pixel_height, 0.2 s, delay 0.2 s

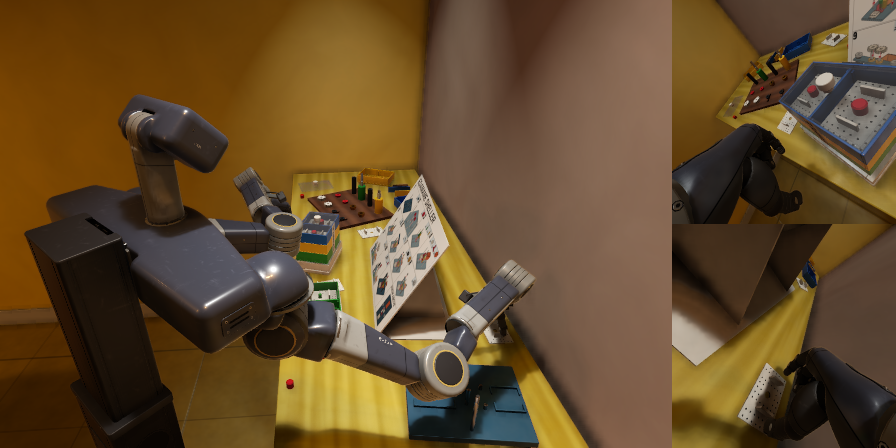R 404 757 903, 24 97 1, -4 0 100, 46, tips 15 5 125, 15 88 126, 6 44 74, -10 40 66, -22 39 59. L -196 693 1302, 0 100 -1, -54 -1 -84, 39, tips 15 -10 124, 15 -84 125, 6 -44 74, -10 -40 66, -22 -39 60. Base. Camera 795, -1 46 89, 100 2 0

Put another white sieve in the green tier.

R495324021500500500496t500503500i500496500m500500500r500500500l500500500 L281229103t500501500i500500500m500500500r500500499l501499499 B500500500
